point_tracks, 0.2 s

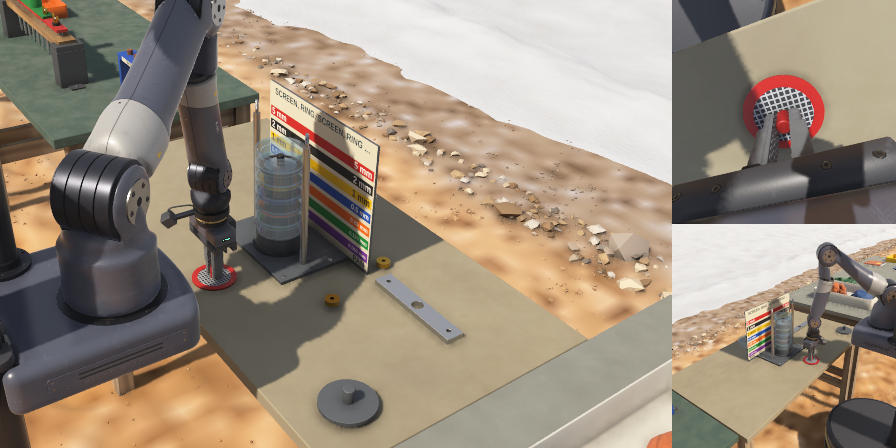R -247 93 1627, -4 84 54, -58 -46 67, 15. Base. Camera 975, 5 -85 -53
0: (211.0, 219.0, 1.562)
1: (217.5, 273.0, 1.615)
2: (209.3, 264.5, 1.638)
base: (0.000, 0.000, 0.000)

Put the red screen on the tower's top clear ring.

0: (211.3, 213.5, 1.556)
1: (216.9, 266.9, 1.612)
2: (210.4, 260.3, 1.630)
